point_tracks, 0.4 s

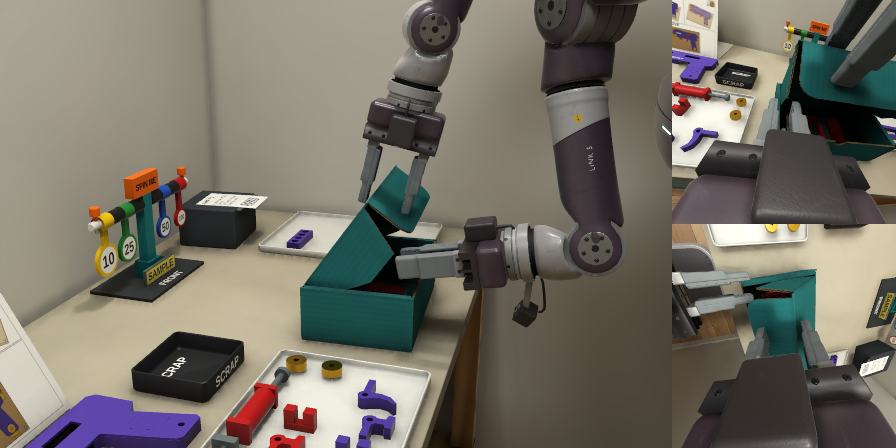R 67 -35 963, -22 93 30, -96 -27 12, 47. L 92 49 918, -93 10 35, 31 -31 90, 18. Base. Camera 1276, 0 -95 -31
0: (408.5, 108.4, 0.928)
1: (410.0, 203.5, 0.959)
2: (361.0, 190.1, 0.967)
10: (504.5, 253.6, 0.876)
11: (411.5, 256.4, 0.935)
12: (404.8, 267.4, 0.901)
base: (0.000, 0.000, 0.000)

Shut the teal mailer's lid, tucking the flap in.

0: (408.1, 109.3, 0.928)
1: (409.5, 204.3, 0.959)
2: (360.9, 191.0, 0.967)
10: (492.9, 248.1, 0.808)
11: (401.9, 267.9, 0.878)
12: (395.0, 279.9, 0.854)
